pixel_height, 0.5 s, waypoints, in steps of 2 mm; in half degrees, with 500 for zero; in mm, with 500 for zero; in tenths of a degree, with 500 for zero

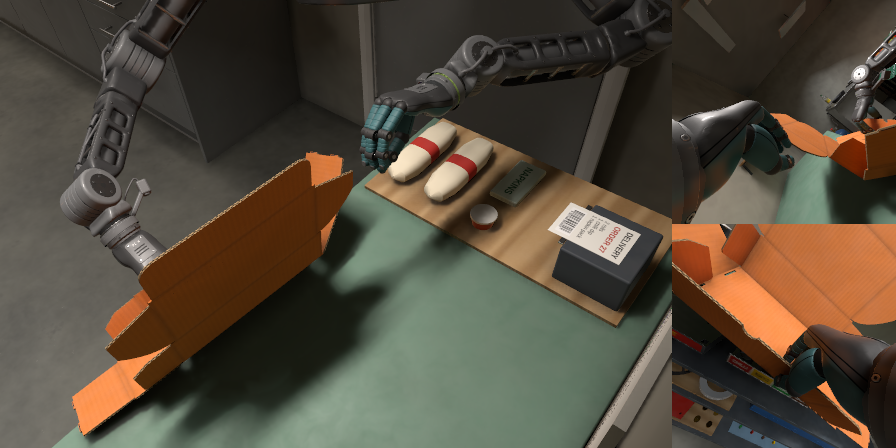R -326 787 564, 17 97 -14, 72 -22 -66, 0, tips 17 38 123, 22 52 124, 4 50 123, -12 47 121. L 14 568 636, -43 64 -64, 61 73 31, 12, tips 15 -33 124, 21 -60 125, 4 -60 125, -13 -61 121. Base. Camera 1608, -6 74 67, 100 8 0

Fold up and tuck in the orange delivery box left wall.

R186307398471500468500t502532483i497482491m501494497r501497499 L315119535479493478499t500500500i500500500m500500500r500500500 B500500500
